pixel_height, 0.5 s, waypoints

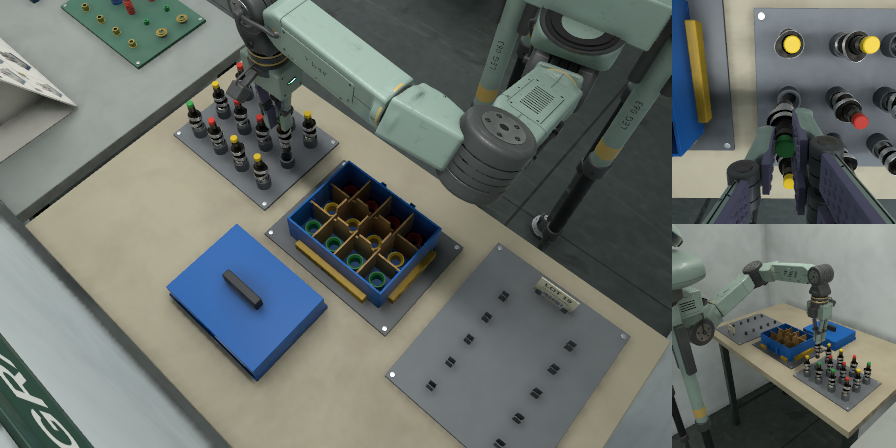R -113 745 611, 0 100 0, -74 0 67, 11. Base. Camera 890, -2 88 47, 100 2 0

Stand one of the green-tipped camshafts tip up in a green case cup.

R312145185501499500490 B500500500
